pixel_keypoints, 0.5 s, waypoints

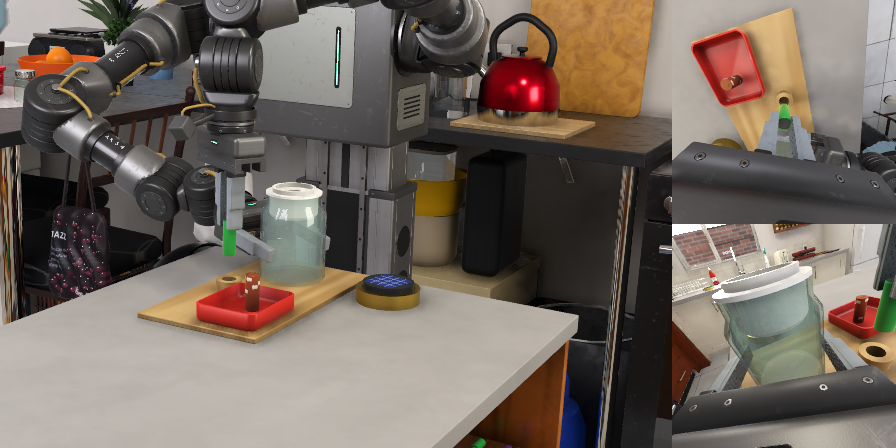R -59 33 1601, 66 37 -65, -74 15 -66, 93. L -144 -7 1518, -3 97 25, -56 -22 80, 16. Camera 1363, 3 -97 -25

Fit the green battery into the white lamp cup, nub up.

R408488500484526498430542502 L416245498409375496419381500
